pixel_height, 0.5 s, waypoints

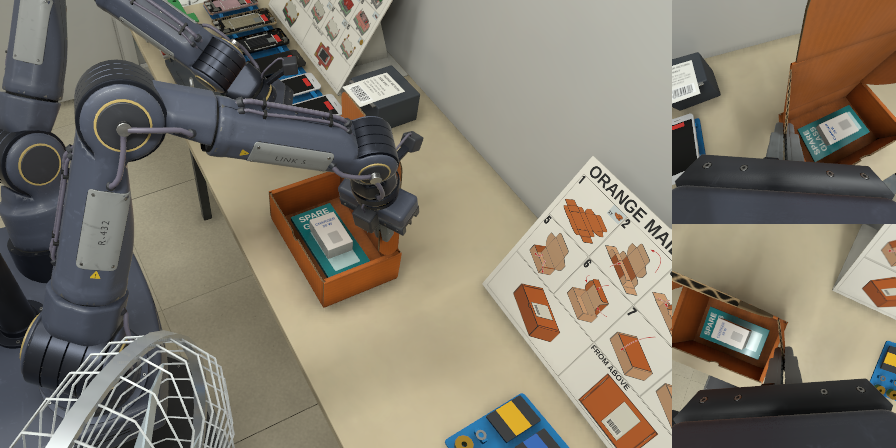R 101 804 677, 18 96 20, 82 -3 -58, 3. L -22 824 907, 67 74 1, -2 3 -100, 3. Base. Camera 977, 2 76 65, 100 -3 0

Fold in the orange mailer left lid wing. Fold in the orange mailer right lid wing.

R366227165512554491501 L308155144499446486501 B500500500
